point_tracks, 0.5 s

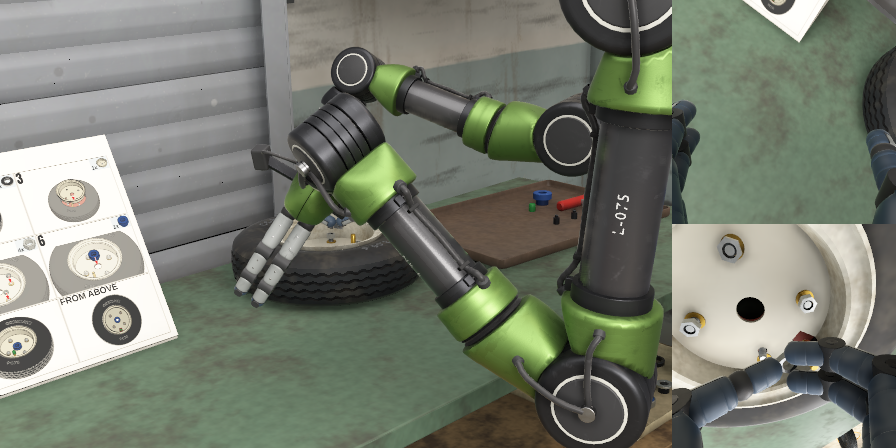R 3 5 1427, 15 99 3, 97 -14 -18, 2, tips 0 -10 129, 12 9 131, -12 9 131. L -68 40 1107, -42 69 59, 36 -47 81, 126, tips 0 75 146, 12 -74 146, -12 -74 146. Base. Camera 505, -4 -96 -29
0: (325.0, 149.2, 1.422)
1: (329.9, 227.4, 1.428)
2: (343.6, 225.4, 1.425)
3: (0.000, -0.010, 0.129)
4: (0.012, 0.009, 0.131)
5: (-0.012, 0.009, 0.131)
10: (319.3, 184.3, 1.037)
11: (301.7, 227.3, 1.166)
12: (251.8, 288.4, 1.048)
13: (0.000, 0.075, 0.146)
14: (0.012, -0.074, 0.146)
15: (-0.012, -0.074, 0.146)
base: (0.000, 0.000, 0.000)

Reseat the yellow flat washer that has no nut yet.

0: (312.6, 165.8, 1.399)
1: (318.7, 245.3, 1.402)
2: (331.7, 243.3, 1.398)
3: (0.000, -0.009, 0.129)
4: (0.012, 0.008, 0.130)
5: (-0.012, 0.007, 0.130)
10: (319.1, 184.5, 1.036)
11: (301.7, 227.3, 1.166)
12: (251.6, 288.6, 1.048)
13: (0.000, 0.074, 0.146)
15: (-0.012, -0.073, 0.147)
